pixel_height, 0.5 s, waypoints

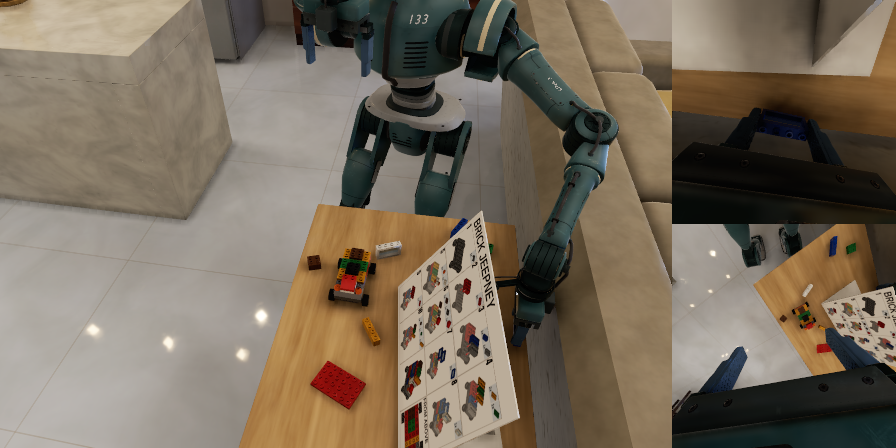R -10 424 869, 0 100 0, 87 0 -49, 110. L 358 879 571, 0 100 -1, 28 1 96, 63. Base. Camera 929, -2 70 71, 100 3 0

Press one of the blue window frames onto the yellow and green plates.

R337061505 L505247082500500500490 B500500500
